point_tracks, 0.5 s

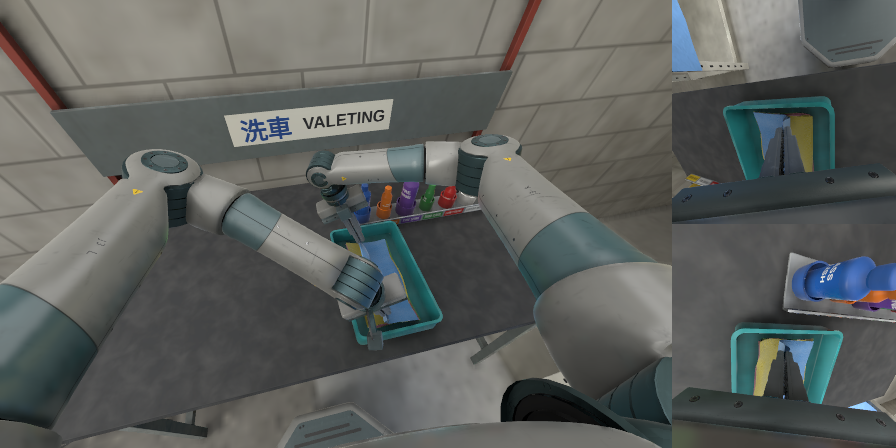R 70 40 783, 39 65 65, 91 -39 -15, 3. L 118 210 632, 33 45 83, -91 40 14, 3. Base. Head -12 48. Camera 680, 0 -67 -75
0: (343.6, 208.9, 0.705)
1: (354.6, 237.6, 0.785)
2: (361.6, 234.7, 0.782)
10: (373.1, 298.7, 0.533)
11: (378.9, 310.5, 0.634)
12: (387.7, 307.2, 0.631)
base: (0.000, 0.000, 0.000)
head: (-0.209, 0.837)

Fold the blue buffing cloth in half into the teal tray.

0: (335.7, 215.6, 0.717)
1: (348.0, 243.0, 0.797)
2: (355.7, 239.6, 0.793)
10: (361.6, 305.5, 0.545)
11: (370.3, 315.7, 0.646)
12: (379.9, 311.9, 0.642)
base: (0.000, 0.000, -0.001)
